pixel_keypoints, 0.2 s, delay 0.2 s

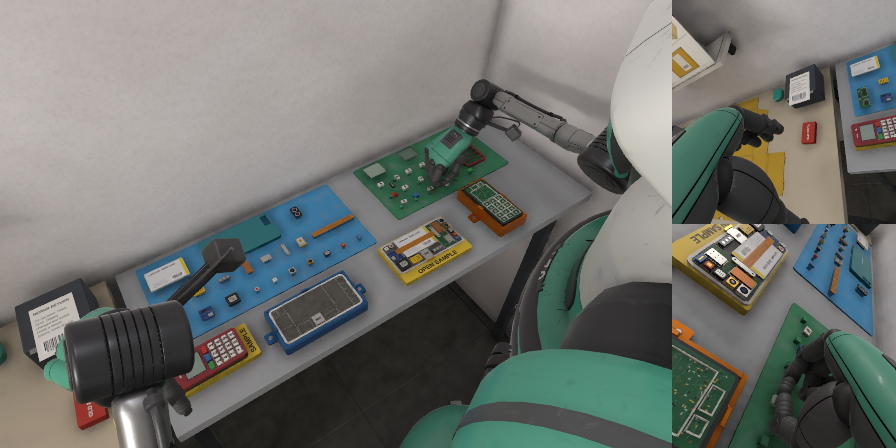R 253 -95 1135, 4 65 76, -86 42 -31, 0, tips 18 40 106, 20 51 108, 6 43 71, -10 40 63, -21 39 57. L -202 156 501, 3 66 75, 83 40 -39, 96, tips 15 12 123, 21 -106 124, 4 -106 125, -12 -107 122, -28 -104 102. Base. Camera 812, -3 -66 -75

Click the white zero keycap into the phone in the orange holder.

R612369491609425493600432491t500491502i498511500m500500501r500500501l500500501 L259633500 B500500500
